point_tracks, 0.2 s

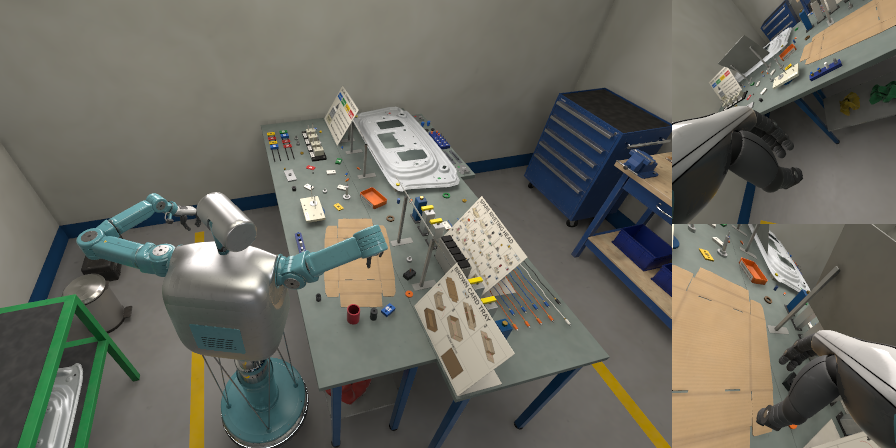R 171 160 1681, 0 72 69, 58 -56 59, 68, tips 15 5 125, 24 88 125, 6 89 125. L -673 9 1759, 0 73 69, -71 48 -51, 26, tips 15 -26 124, 24 -68 125, 6 -67 125. Base. Camera 1466, 0 -73 -69
0: (375.0, 240.2, 1.598)
1: (367.7, 264.8, 1.655)
2: (378.0, 252.7, 1.707)
3: (0.015, 0.005, 0.125)
4: (0.024, 0.088, 0.125)
5: (0.006, 0.089, 0.125)
10: (185.0, 205.7, 1.677)
11: (187.5, 227.4, 1.747)
12: (196.4, 222.7, 1.771)
13: (0.015, -0.026, 0.124)
14: (0.024, -0.068, 0.125)
15: (0.006, -0.067, 0.125)
base: (0.000, 0.000, 0.000)

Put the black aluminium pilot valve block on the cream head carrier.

0: (376.6, 238.8, 1.603)
1: (369.9, 263.3, 1.662)
2: (380.2, 250.8, 1.712)
3: (0.015, 0.004, 0.125)
10: (185.0, 205.8, 1.677)
11: (187.5, 227.5, 1.748)
12: (196.4, 222.7, 1.771)
13: (0.015, -0.026, 0.125)
14: (0.024, -0.067, 0.125)
